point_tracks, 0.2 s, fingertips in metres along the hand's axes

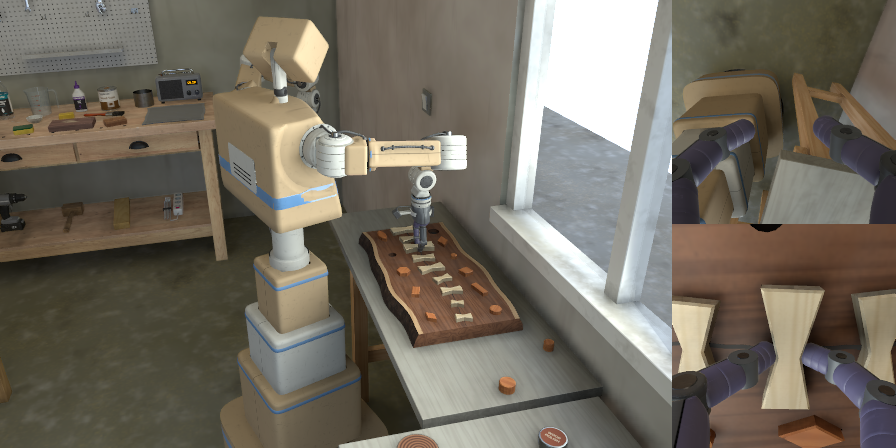R 259 68 1942, 3 87 49, -13 -48 87, 14, tips 0 -13 144, 0 18 146. L -92 -241 2337, 3 89 45, 88 -23 40, 40, tips 0 29 146, 0 -28 146. Base. Camera 996, -4 -89 -45
0: (419.6, 210.9, 1.883)
1: (419.6, 247.6, 1.927)
2: (416.8, 242.0, 1.957)
3 thumb: (0.000, -0.013, 0.144)
4 index: (0.000, 0.018, 0.146)
10: (308.9, 128.0, 2.283)
11: (317.7, 157.3, 2.349)
12: (303.2, 160.4, 2.325)
13 thumb: (0.000, 0.029, 0.146)
14 index: (0.000, -0.028, 0.146)
base: (0.000, 0.000, 0.000)

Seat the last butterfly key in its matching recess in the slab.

0: (418.9, 206.0, 1.883)
1: (419.2, 243.3, 1.923)
2: (416.5, 238.2, 1.952)
4 index: (0.000, 0.017, 0.145)
10: (308.8, 128.0, 2.283)
11: (317.6, 157.2, 2.349)
12: (303.2, 160.3, 2.325)
13 thumb: (0.000, 0.028, 0.146)
14 index: (0.000, -0.028, 0.147)
